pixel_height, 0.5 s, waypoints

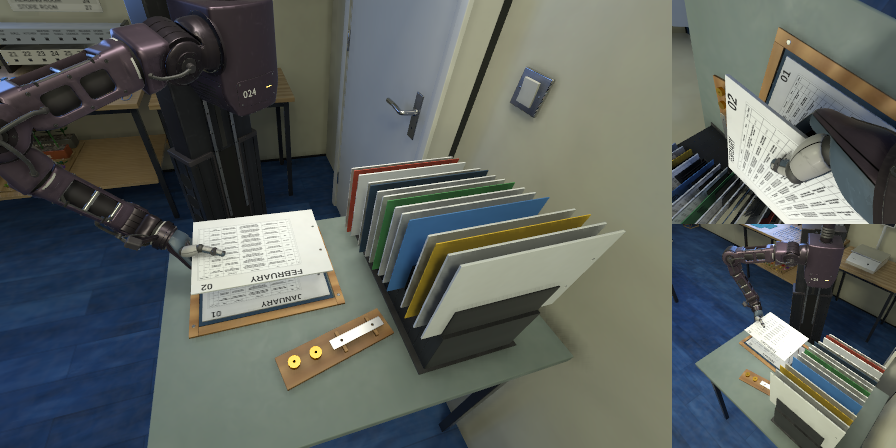R -224 550 448, 99 -11 0, 11 97 -20, 0, tips 13 33 104, 18 46 105, 3 44 105, -10 41 102, -24 42 92. Base. Camera 660, 4 70 72, 100 -6 0

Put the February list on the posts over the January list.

R221261090500500499500t501510497i499494498m500497499r501496498l500500500 B500500500
